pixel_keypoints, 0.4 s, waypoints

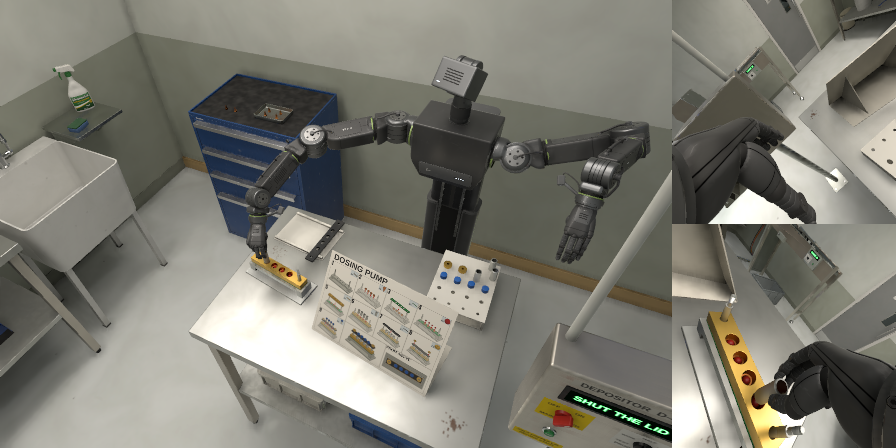R -257 102 1549, 6 69 72, -13 72 -68, 15, tips 13 26 104, 20 54 105, 5 53 105, -9 36 47, -18 35 43. L 603 54 1144, 5 69 72, 50 -65 58, 81, tips 13 10 103, 18 -89 104, 3 -90 105, -11 -90 102, -24 -88 86. Base. Camera 2197, -5 -69 -72

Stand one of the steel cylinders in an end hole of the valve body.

R423507503429538500427544506t500514495i499492498m501494498r500499500l500500500 L741481500 B500500500
